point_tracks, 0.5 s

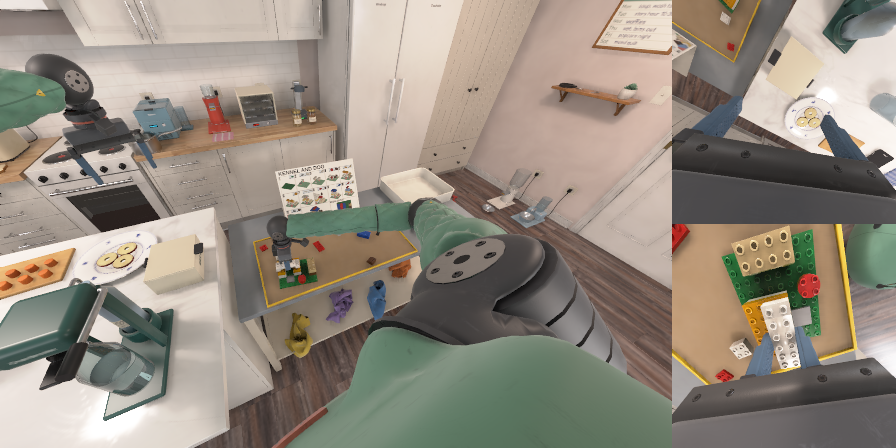R -201 165 932, -1 73 69, 23 67 -71, 30. L -562 -142 601, -1 73 69, -71 48 -51, 110. Camera 846, 1 -73 -69
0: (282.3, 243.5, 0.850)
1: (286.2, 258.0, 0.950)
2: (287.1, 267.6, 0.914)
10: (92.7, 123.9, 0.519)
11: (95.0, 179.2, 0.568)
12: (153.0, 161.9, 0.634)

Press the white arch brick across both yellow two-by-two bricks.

0: (282.7, 244.8, 0.856)
1: (286.6, 259.9, 0.953)
2: (287.4, 267.7, 0.924)
10: (92.8, 123.9, 0.519)
11: (95.1, 179.2, 0.568)
12: (153.1, 161.9, 0.634)
